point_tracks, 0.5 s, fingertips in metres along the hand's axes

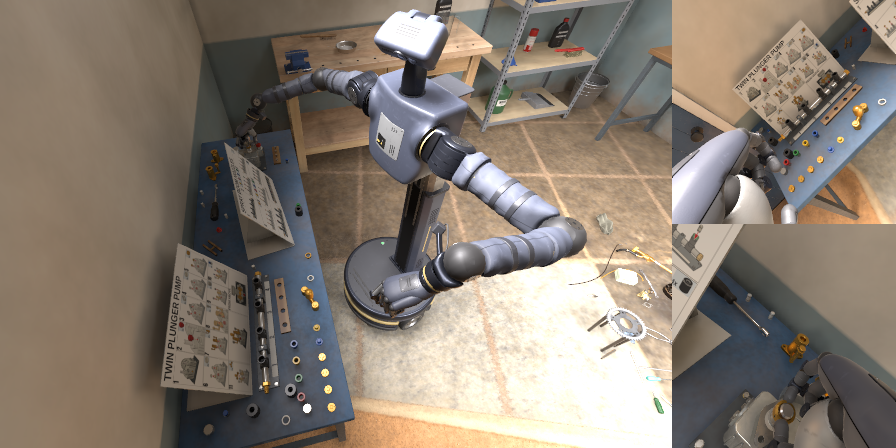R -423 -369 1552, 8 72 69, -89 37 -28, 9, tips 17 29 107, 18 63 108, 7 44 63, -10 42 56, -22 42 51. L 139 185 756, 3 63 77, 100 -3 -1, 23, tips 17 -21 106, 16 -73 108, 6 -44 74, -10 -40 66, -21 -39 60. Base. Camera 1860, -4 -63 -77
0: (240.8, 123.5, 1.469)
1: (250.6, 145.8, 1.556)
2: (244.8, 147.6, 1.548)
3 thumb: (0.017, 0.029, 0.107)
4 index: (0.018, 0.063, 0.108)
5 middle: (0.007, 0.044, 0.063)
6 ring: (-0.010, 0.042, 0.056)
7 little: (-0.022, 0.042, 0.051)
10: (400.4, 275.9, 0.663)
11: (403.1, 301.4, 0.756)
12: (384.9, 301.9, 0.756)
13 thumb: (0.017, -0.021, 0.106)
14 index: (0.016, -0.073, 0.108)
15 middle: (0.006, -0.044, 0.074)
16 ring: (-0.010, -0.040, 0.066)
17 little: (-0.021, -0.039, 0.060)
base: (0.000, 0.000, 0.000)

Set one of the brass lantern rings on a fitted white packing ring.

0: (241.5, 125.8, 1.479)
1: (250.3, 148.1, 1.564)
2: (246.4, 149.3, 1.559)
3 thumb: (0.017, 0.032, 0.105)
4 index: (0.019, 0.057, 0.106)
5 middle: (0.007, 0.045, 0.063)
6 ring: (-0.011, 0.042, 0.056)
7 little: (-0.021, 0.042, 0.051)
10: (400.6, 276.0, 0.663)
11: (403.3, 301.4, 0.756)
12: (385.0, 302.0, 0.756)
